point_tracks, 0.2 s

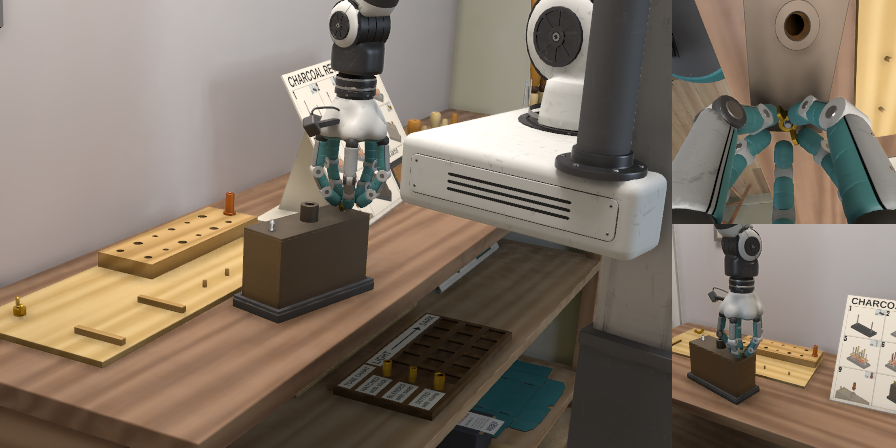R 19 -42 1655, -6 96 29, 3 -29 96, 24, tips 0 -20 147, 19 -7 147, 12 16 147, -12 16 147, -19 -6 147. Base. Camera 580, 6 -96 -29
0: (352.9, 114.8, 1.620)
1: (347.5, 198.6, 1.634)
2: (348.1, 190.7, 1.676)
3: (0.000, -0.020, 0.147)
4: (0.019, -0.007, 0.147)
5: (0.012, 0.016, 0.147)
6: (-0.012, 0.016, 0.147)
7: (-0.019, -0.006, 0.147)
base: (0.000, 0.000, 0.000)

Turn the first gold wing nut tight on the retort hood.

0: (352.6, 115.6, 1.618)
1: (340.8, 198.7, 1.635)
2: (354.4, 192.5, 1.671)
5: (0.010, 0.016, 0.147)
6: (-0.012, 0.015, 0.146)
